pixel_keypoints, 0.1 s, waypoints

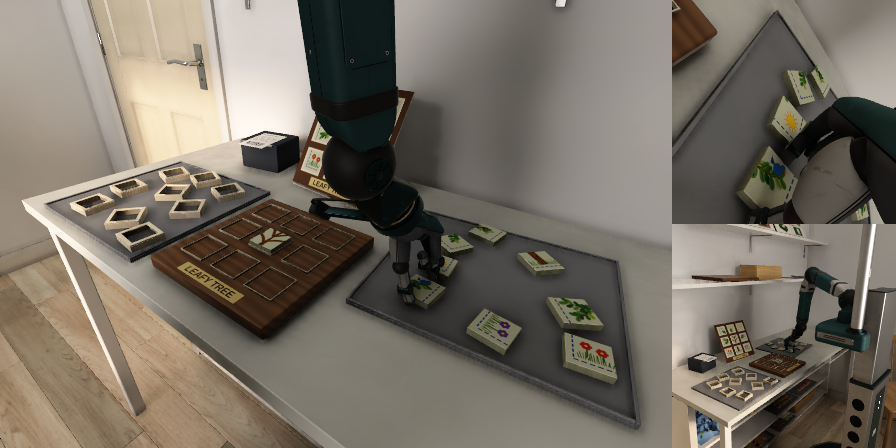R 125 88 512, 16 93 33, 69 -35 64, 30, tips 14 14 124, 15 75 125, 6 43 68. Camera 351, 2 -87 -50

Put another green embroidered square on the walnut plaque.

R577473499577597510591580492t501505499i500495499m500500500
